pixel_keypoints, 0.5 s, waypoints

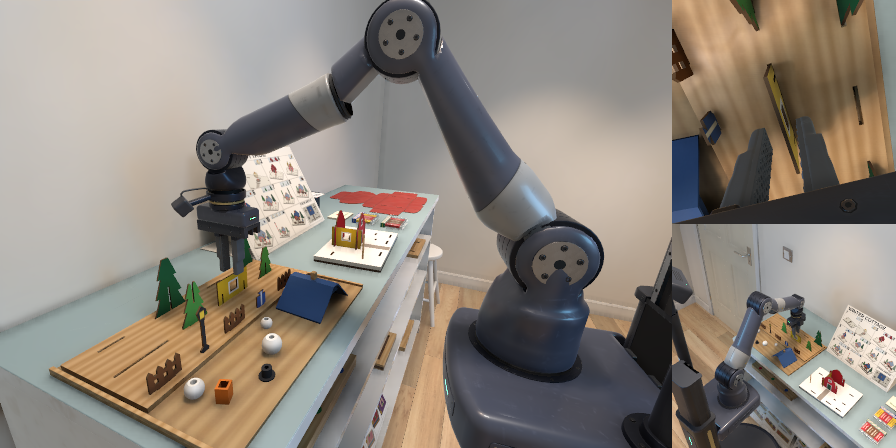R -205 83 639, -3 95 30, -92 -15 37, 22. Base. Camera 356, 3 -95 -30

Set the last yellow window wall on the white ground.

R392491512 B500500500
